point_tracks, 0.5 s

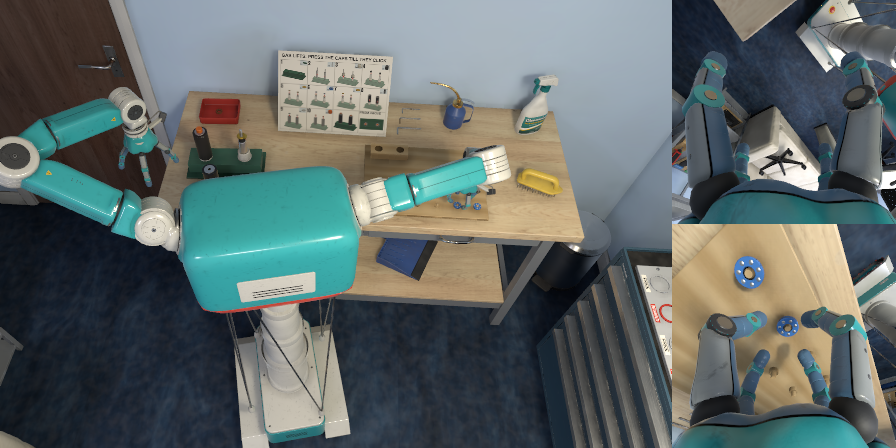R 432 -87 1885, -3 56 83, -98 13 -13, 50, tips 0 -32 123, 31 0 123, 0 31 123, -32 0 124. L -518 -170 1504, -4 56 83, 98 -13 13, 126, tips 0 73 123, 73 0 123, 0 -73 123, -73 0 123. Base. Camera 1552, 3 -56 -83
0: (467.7, 176.1, 1.786)
1: (469.1, 196.7, 1.889)
2: (450.0, 199.2, 1.881)
3: (0.000, -0.032, 0.123)
4: (0.031, 0.000, 0.123)
5: (0.000, 0.031, 0.123)
6: (-0.032, 0.000, 0.124)
10: (136.3, 131.1, 1.405)
11: (174.8, 158.4, 1.514)
12: (120.5, 164.7, 1.494)
13: (0.000, 0.073, 0.123)
14: (0.073, 0.000, 0.123)
15: (0.000, -0.073, 0.123)
16: (-0.073, 0.000, 0.123)
base: (0.000, 0.000, 0.000)

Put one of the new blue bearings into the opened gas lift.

0: (464.7, 181.4, 1.804)
1: (464.7, 201.7, 1.907)
2: (448.9, 203.8, 1.900)
3: (0.000, -0.025, 0.122)
4: (0.025, 0.000, 0.121)
5: (0.000, 0.024, 0.122)
6: (-0.024, 0.000, 0.122)
10: (136.3, 131.3, 1.404)
11: (174.8, 158.6, 1.513)
12: (120.5, 164.9, 1.493)
